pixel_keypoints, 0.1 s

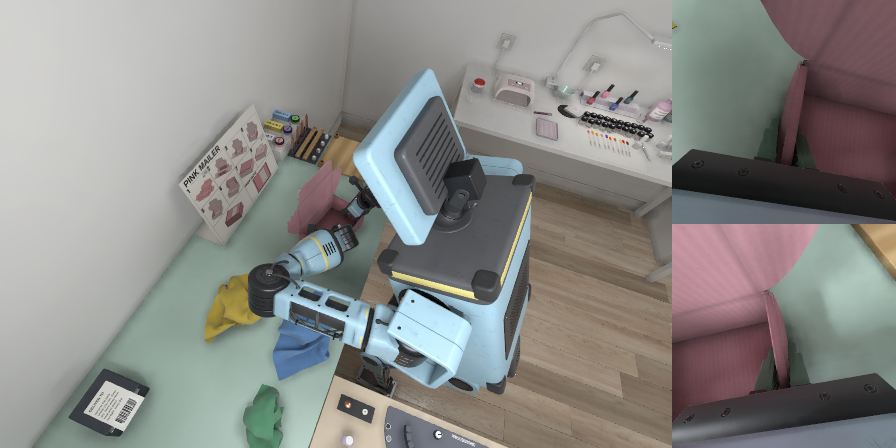R 35 -54 1269, -52 21 83, 55 -66 51, 13. L -77 89 1168, -50 22 84, 55 -67 50, 16. Base. Camera 1037, 8 -56 -82

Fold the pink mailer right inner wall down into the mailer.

R526466503507481505509475501 L494529505479532504473542504 B500500500
